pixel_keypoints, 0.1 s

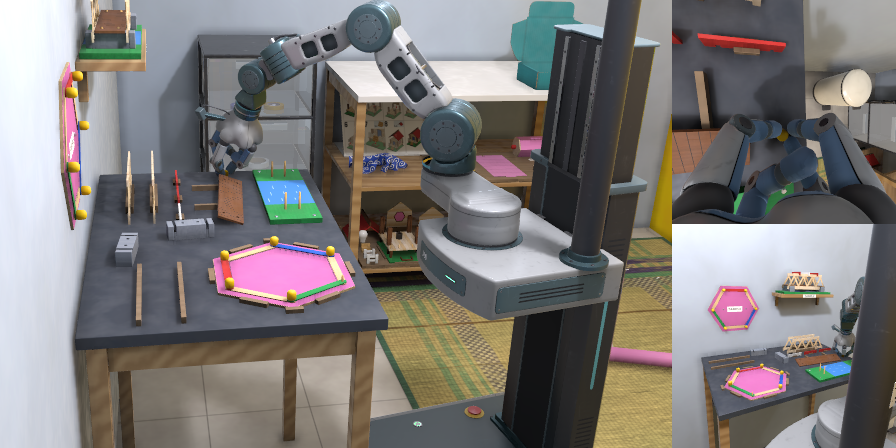R -257 -129 1994, -34 75 57, 56 -33 76, 11, tips 0 -17 157, 20 0 157, 0 13 158, 24 0 98. Camera 1442, 4 -93 -38

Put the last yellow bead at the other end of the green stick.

R406351498388415500394411496t500502499i500500500m500498499r500500500
